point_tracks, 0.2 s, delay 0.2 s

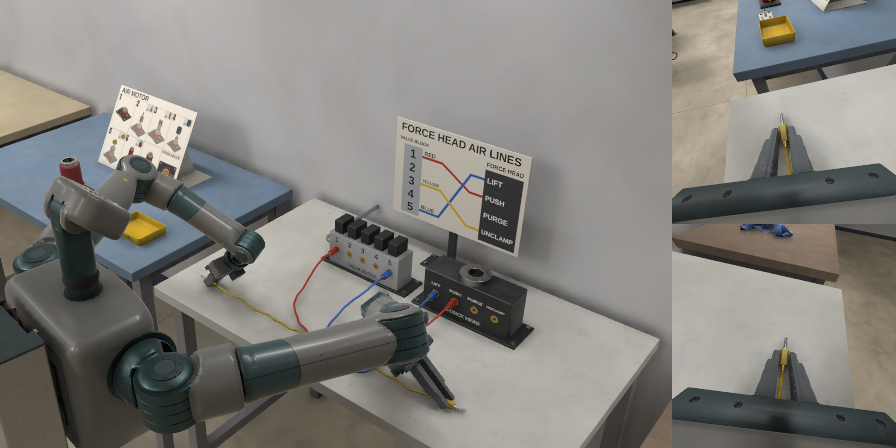R 254 407 1792, 60 80 3, -54 43 -73, 17. L -354 160 2207, -49 39 78, 70 -35 62, 17. Base. Camera 1273, 1 -86 -51
0: (413.7, 357.4, 1.788)
1: (447.8, 394.0, 1.806)
2: (440.8, 403.4, 1.779)
10: (227.0, 264.4, 2.113)
11: (216.2, 276.5, 2.219)
12: (205.8, 281.7, 2.196)
base: (0.000, 0.000, 0.000)

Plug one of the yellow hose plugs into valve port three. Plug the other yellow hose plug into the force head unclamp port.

0: (415.5, 347.0, 1.774)
1: (449.8, 380.9, 1.800)
2: (447.9, 386.5, 1.784)
10: (233.9, 252.7, 2.079)
11: (226.2, 264.9, 2.188)
12: (219.8, 267.0, 2.178)
